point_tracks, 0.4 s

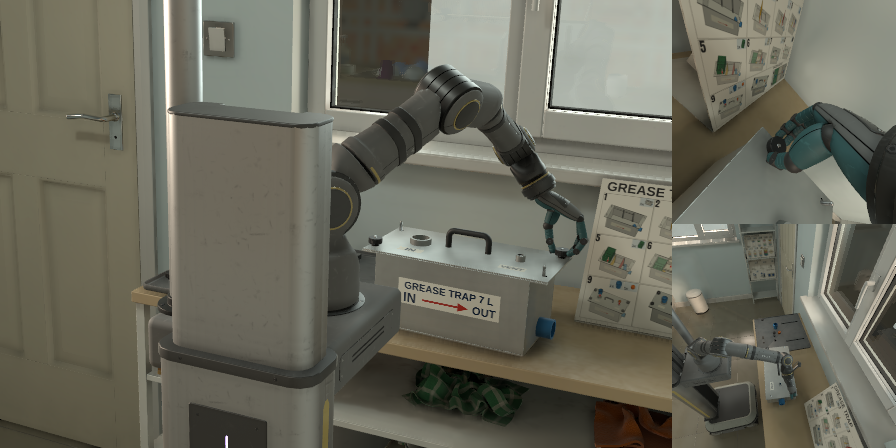R 426 47 1752, -3 96 28, 92 14 -38, 21, tips 12 22 104, 18 56 105, 3 55 104. Base. Camera 692, 3 -96 -28
0: (568.2, 186.1, 1.718)
1: (550.8, 246.3, 1.760)
2: (572.6, 249.6, 1.745)
3: (0.012, 0.022, 0.104)
4: (0.018, 0.056, 0.105)
5: (0.003, 0.055, 0.104)
base: (0.000, 0.000, 0.000)

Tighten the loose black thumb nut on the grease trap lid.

0: (568.4, 186.2, 1.719)
1: (549.6, 247.5, 1.754)
2: (574.2, 248.8, 1.750)
3: (0.012, 0.021, 0.104)
4: (0.018, 0.059, 0.105)
5: (0.003, 0.058, 0.104)
